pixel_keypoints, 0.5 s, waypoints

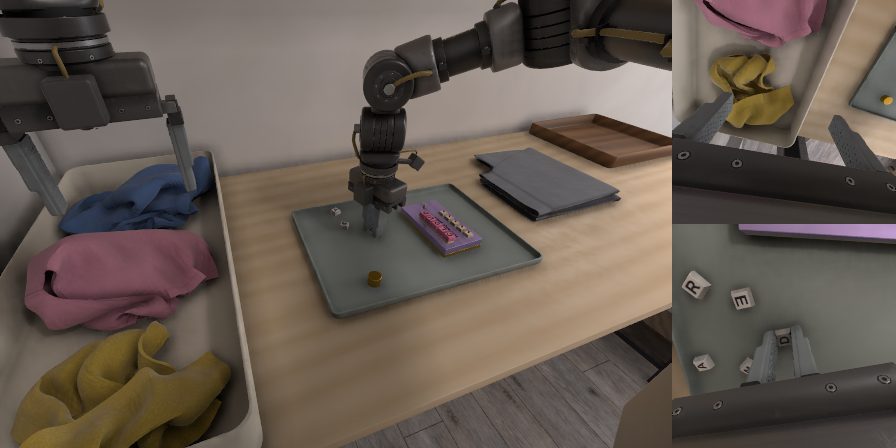R 76 8 674, -1 81 59, 63 47 -63, 17. L -216 -36 335, -1 81 59, 91 -23 34, 110. Camera 423, 1 -81 -59

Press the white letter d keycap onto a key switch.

R550403463540483458549489476 L235254499356428499213466500
